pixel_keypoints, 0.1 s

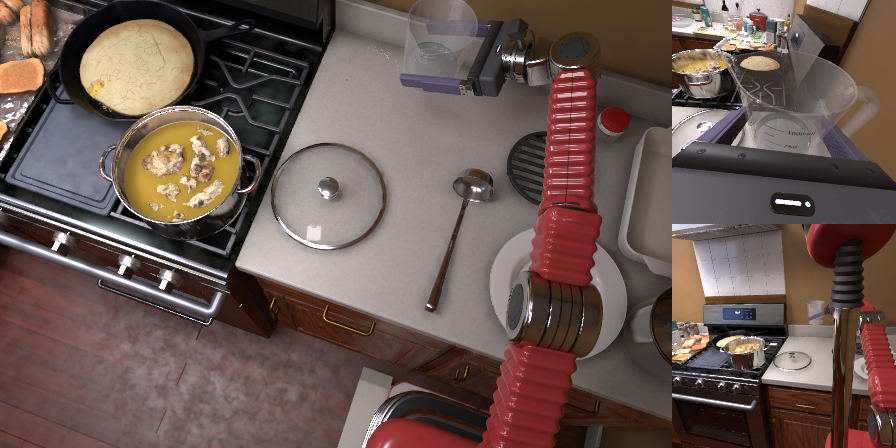R 157 -315 1032, -82 -22 52, 43 -85 31, 116. Camera 1123, 0 -33 -94

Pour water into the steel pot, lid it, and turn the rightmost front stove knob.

R670258516594285519622212515
